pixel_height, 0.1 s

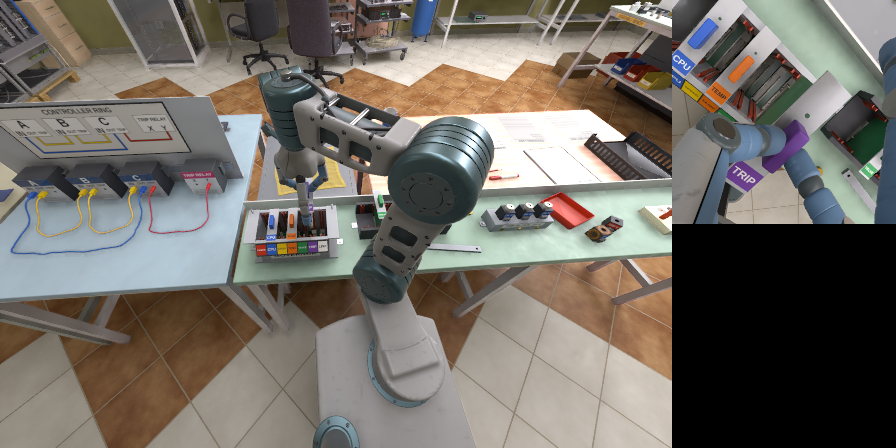R -79 443 445, 2 99 17, 100 -3 7, 5, tips 0 -11 156, 98 0 156, 0 13 156, -98 0 155. Base. Camera 738, 0 81 59, 100 0 0

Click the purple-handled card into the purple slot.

R306187285494499500495t500526482i500500500m500459464r500500500 B500500500
